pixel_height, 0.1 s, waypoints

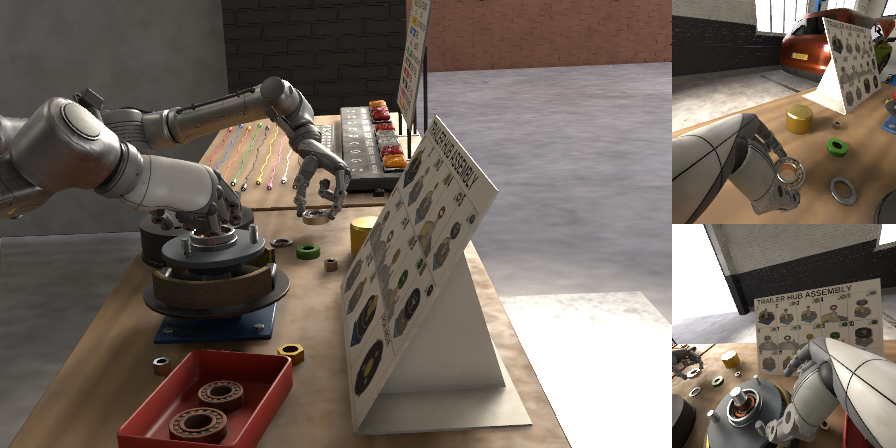R -187 306 1020, 1 71 71, 100 2 -4, 46, tips 12 8 134, 16 94 135, 7 47 80, -11 43 71. L -53 445 1497, -23 82 -53, -92 -1 38, 30, tips 13 -17 134, 16 -79 136, 7 -47 71, -11 -44 63. Base. Camera 487, -1 30 95, 100 4 0

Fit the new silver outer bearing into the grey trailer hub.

R199217180500500500501t500500500i500500500m500500500r500500500 L310185097500500500486t501487498i501513498m500499497r500500499 B500501500
